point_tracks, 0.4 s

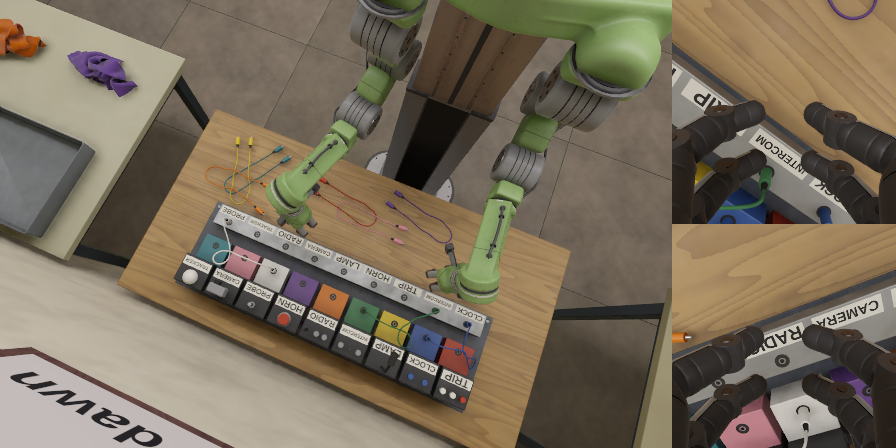R -108 -7 1109, 1 25 97, 73 66 -17, 23, tips 18 -20 147, 18 20 147, -18 20 146, -18 -20 147. L 298 146 1081, -3 8 100, 97 -23 5, 24, tips 18 20 147, 18 -20 147, -18 -20 147, -18 20 146. Base. Camera 1237, 0 -25 -97
0: (292.5, 208.5, 0.993)
1: (291.8, 215.4, 1.113)
2: (302.6, 225.4, 1.105)
3: (0.018, -0.020, 0.147)
4: (0.018, 0.020, 0.147)
5: (-0.018, 0.020, 0.146)
6: (-0.018, -0.020, 0.147)
10: (456.7, 278.0, 0.962)
11: (449.3, 273.4, 1.082)
12: (434.3, 277.1, 1.080)
13: (0.018, 0.020, 0.147)
14: (0.018, -0.020, 0.147)
15: (-0.018, -0.020, 0.147)
16: (-0.018, 0.020, 0.146)
base: (0.000, 0.000, 0.000)

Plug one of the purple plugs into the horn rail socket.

0: (292.6, 208.5, 0.993)
1: (291.8, 215.4, 1.113)
2: (302.6, 225.5, 1.105)
10: (443.1, 256.0, 1.003)
11: (431.2, 243.4, 1.122)
12: (417.9, 249.5, 1.117)
